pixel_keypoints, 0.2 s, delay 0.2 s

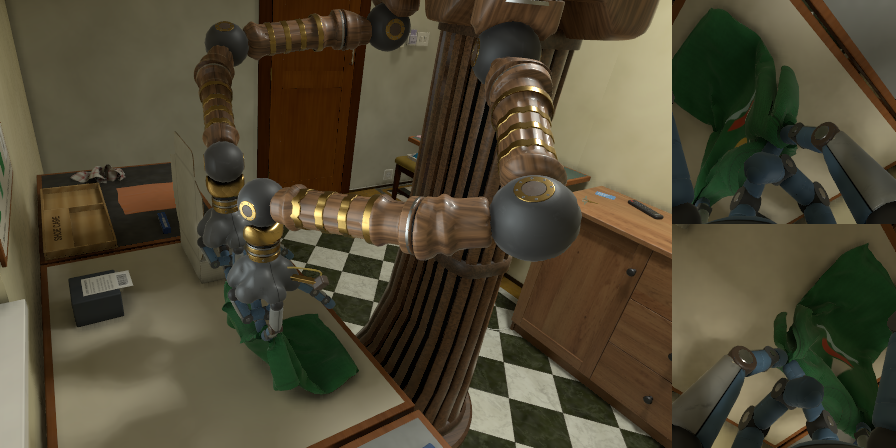R -241 121 1036, -6 87 49, 51 45 -73, 0, tips 0 -8 177, 146 0 157, 0 12 179, 26 0 113. L -140 211 886, -6 87 48, 50 44 -74, 2, tips 0 7 177, 146 0 157, 0 -14 180, 26 0 113. Base. Camera 1568, 9 -88 -47

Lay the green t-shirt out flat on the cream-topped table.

R375539500376603494378608499t500506496i499500501m500492495r500500499 L407619499408696499406687494t500494497i500500500m500511494r500500499 B500500500
